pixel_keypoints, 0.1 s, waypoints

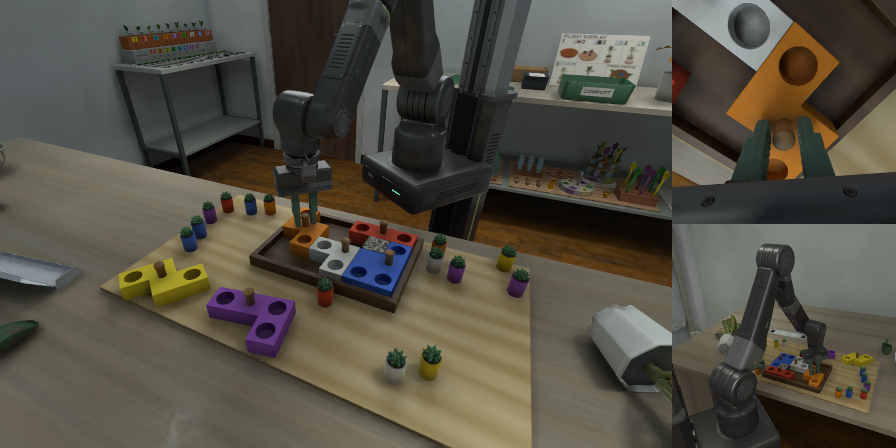R -67 -11 737, 0 84 54, -95 17 -27, 23. Base. Camera 454, 0 -84 -54

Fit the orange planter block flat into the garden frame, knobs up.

R466413500481487502456493497 B500500500
